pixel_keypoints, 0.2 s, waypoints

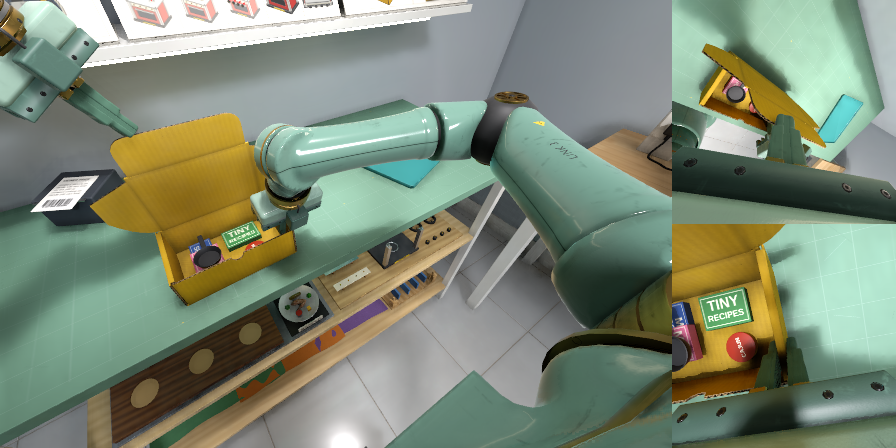R -101 6 532, -19 45 87, 83 -40 39, 9. L -289 -133 361, 26 36 90, 40 -89 24, 0. Base. Head -32 46. Camera 438, 0 -70 -72

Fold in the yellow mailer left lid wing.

R451454502445506504453501498 L176251498299364497290382497 B500500500
